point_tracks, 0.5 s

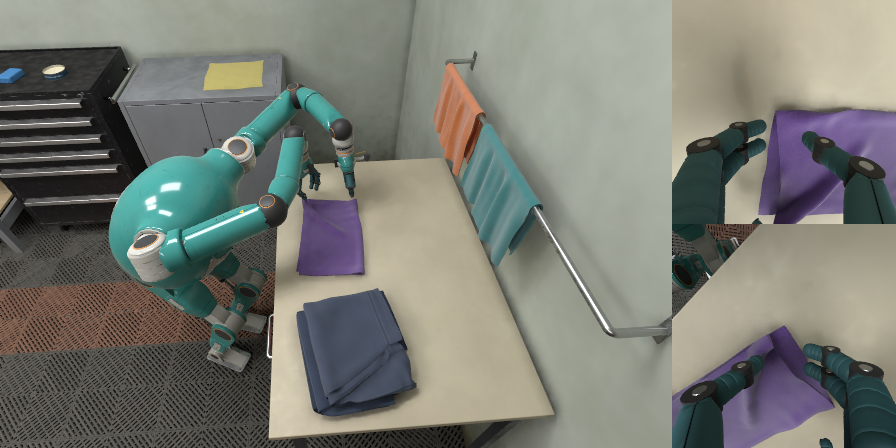R -98 -120 1382, 14 68 72, 52 -67 53, 42, tips 0 -30 145, 12 29 147, -12 29 147. L 54 -128 1372, 16 76 63, 6 63 -78, 38, tips 0 28 145, 12 -27 147, -12 -27 146. Base. Camera 1802, 0 -67 -74
0: (301.3, 164.2, 1.296)
1: (303.2, 195.6, 1.366)
2: (312.7, 185.0, 1.399)
3: (0.000, -0.030, 0.145)
4: (0.012, 0.029, 0.147)
5: (-0.012, 0.029, 0.147)
10: (345.3, 159.1, 1.296)
11: (350.7, 192.4, 1.349)
12: (349.3, 183.4, 1.395)
13: (0.000, 0.028, 0.145)
14: (0.012, -0.027, 0.147)
15: (-0.012, -0.027, 0.146)
base: (0.000, 0.000, 0.000)

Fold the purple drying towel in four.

0: (304.0, 162.6, 1.301)
1: (308.1, 195.0, 1.363)
2: (312.3, 184.2, 1.405)
3: (0.000, -0.031, 0.145)
4: (0.012, 0.029, 0.146)
10: (347.1, 159.6, 1.302)
11: (349.9, 193.1, 1.355)
12: (348.4, 184.1, 1.401)
13: (0.000, 0.029, 0.145)
14: (0.012, -0.027, 0.146)
15: (-0.012, -0.028, 0.146)
